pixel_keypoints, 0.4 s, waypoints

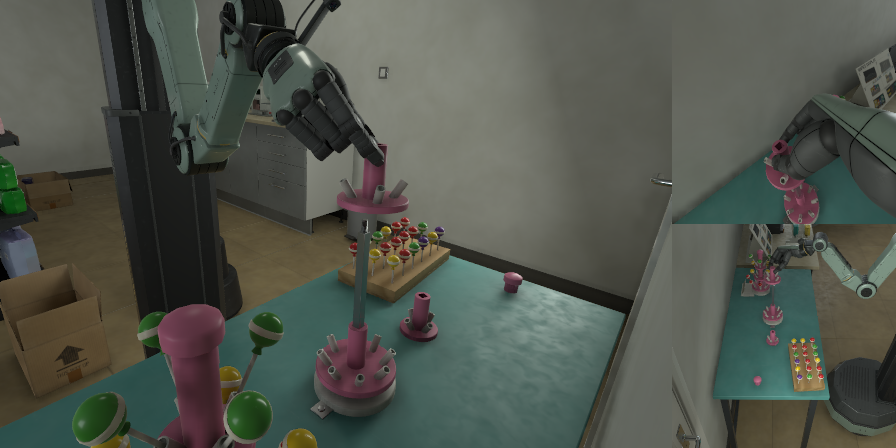R 42 -87 452, 68 71 17, -13 34 -93, 10, tips 19 35 148, 21 75 150, 8 54 75, -14 51 67. Base. Camera 418, 3 -94 -35

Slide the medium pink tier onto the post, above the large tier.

R457430594523527572521538597t503515496i502485495m500500500r500499501
